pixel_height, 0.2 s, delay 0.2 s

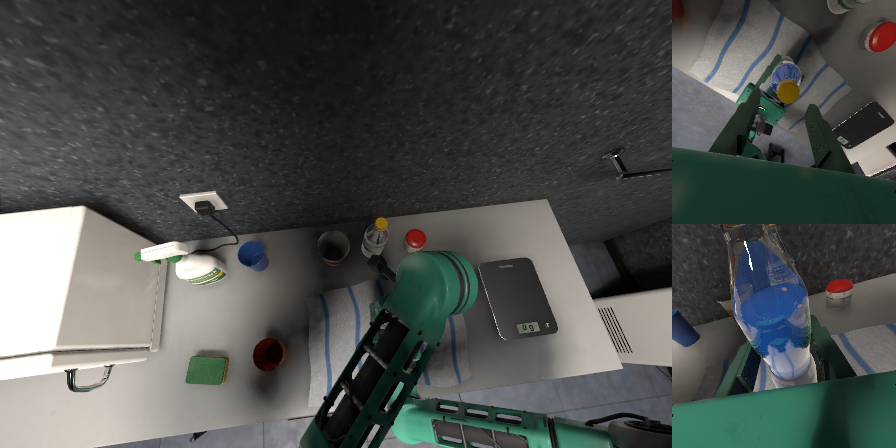R 125 764 87, -12 17 98, 99 0 12, 55. L 126 611 67, 0 100 0, 86 0 51, 58. Base. Head -22 68. Camera 865, 0 93 38, 100 0 0

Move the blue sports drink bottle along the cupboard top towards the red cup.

R383303101500500500495 L396304251500502500500 B500500500
